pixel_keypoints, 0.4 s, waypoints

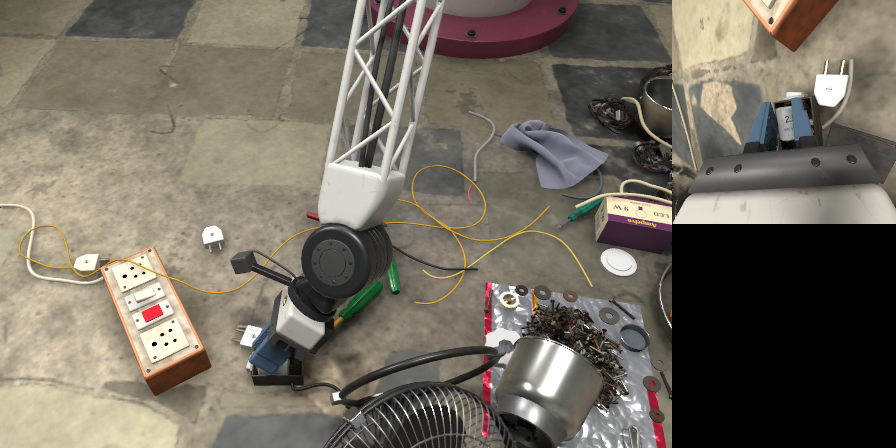R -95 177 767, -58 73 36, 0 -45 90, 21. Camera 746, -1 -65 -76

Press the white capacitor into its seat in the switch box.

R480606506429715497433675514
